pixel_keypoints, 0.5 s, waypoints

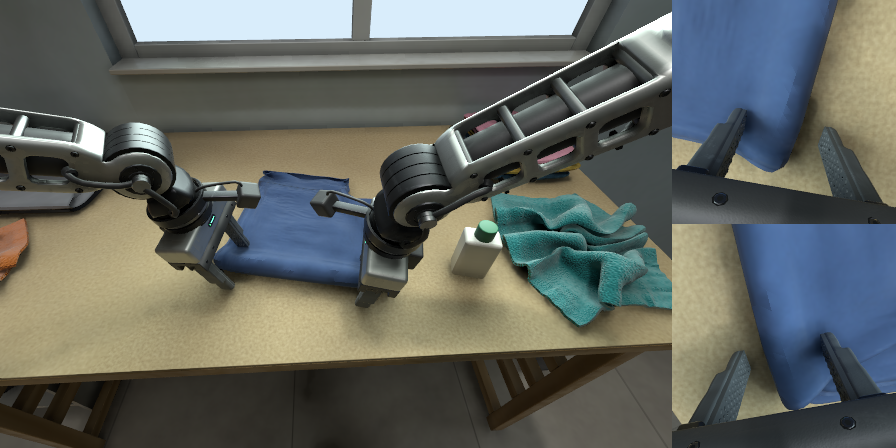R 44 80 458, -15 55 82, 14 -81 57, 63. L -160 58 479, 20 59 79, -14 81 -57, 64. Base. Head 0 46. Camera 404, 0 -70 -72

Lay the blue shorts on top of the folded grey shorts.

R552520506527602534531546498 L355487507393576534405524498 B500500500
